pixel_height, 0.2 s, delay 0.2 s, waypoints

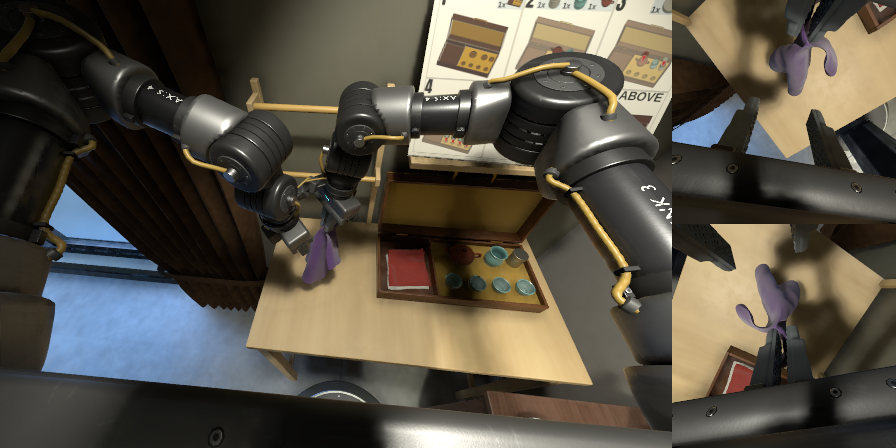R -22 477 377, -22 98 1, -58 -14 80, 8. L -89 475 328, 8 97 23, 59 14 -80, 50. Base. Head 5 52. Camera 758, 0 78 62, 100 0 0

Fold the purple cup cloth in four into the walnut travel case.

R326223282500501500499 L293240287500500500500 B500500500 E496497
